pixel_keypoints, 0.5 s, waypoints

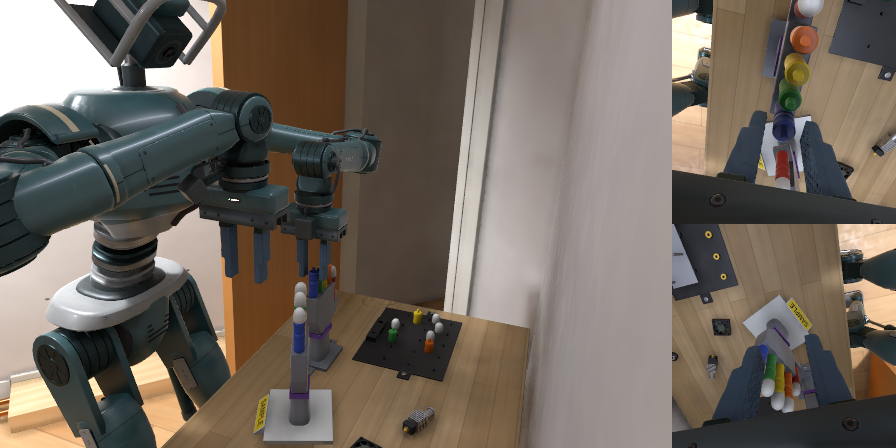R -123 63 722, -3 95 32, -93 -15 35, 35. L -41 87 968, -2 95 32, 93 14 -35, 30. Base. Camera 596, 3 -95 -32

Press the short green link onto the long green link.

R408441500 L504450518515545517491539517 B500500500
